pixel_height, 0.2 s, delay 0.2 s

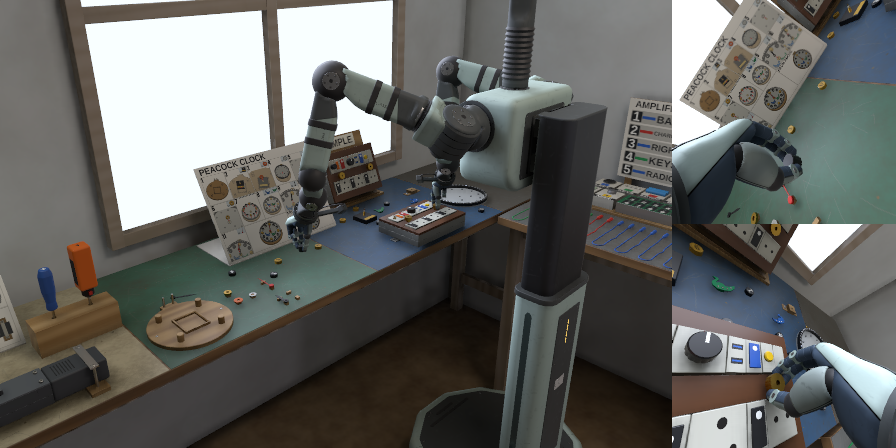R 320 736 1828, -1 100 -1, 4 1 100, 14, tips 11 26 104, 21 54 105, 5 52 104, -8 36 47. L -106 691 1441, 0 100 0, 52 0 -86, 11, tips 12 -27 104, 19 -49 105, 5 -51 105, -8 -36 47. Base. Camera 800, -1 40 92, 100 2 0

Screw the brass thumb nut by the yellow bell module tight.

R435204064500609499486t507522491i497488496m499492496r500500500 L301245109500500500489t500486495i500507498m500507497r500500500 B500500500
